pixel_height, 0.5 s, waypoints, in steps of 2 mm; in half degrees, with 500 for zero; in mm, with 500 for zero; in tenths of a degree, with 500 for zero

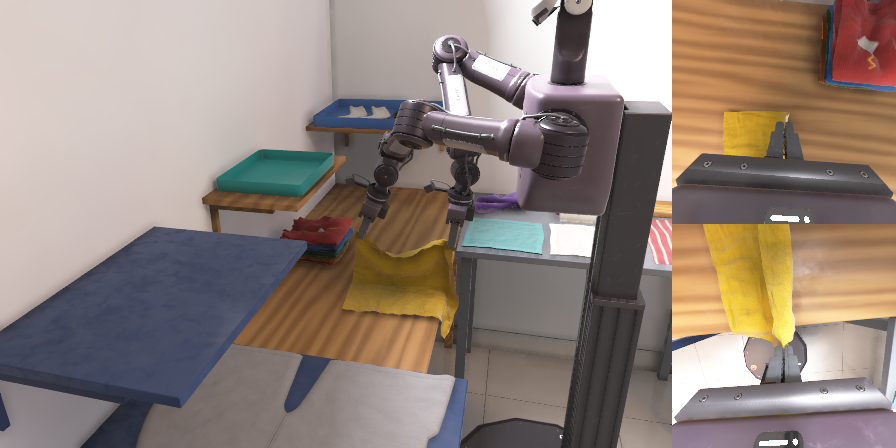R 303 674 1452, -11 99 4, 29 0 96, 2. L 54 676 1526, -34 93 11, 30 0 96, 2. Base. Camera 1624, -1 39 92, 100 3 0

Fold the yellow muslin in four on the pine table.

R451241475500500500498 L361233474500500500502 B500500500
